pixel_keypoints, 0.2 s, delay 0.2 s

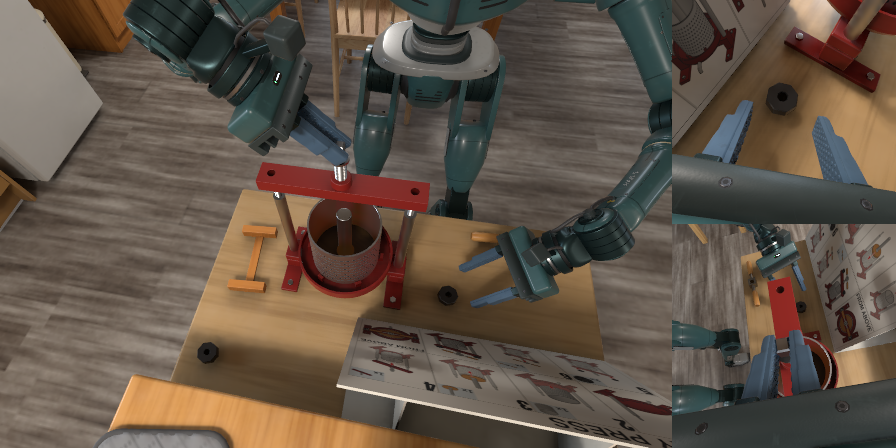R 2 -90 452, 72 46 53, -19 85 -49, 12. L 242 107 671, -70 44 56, -14 -86 50, 57. Base. Camera 1472, -4 -50 -86

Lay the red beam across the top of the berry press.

R419296517503381508499400521 L703549500 B500500500
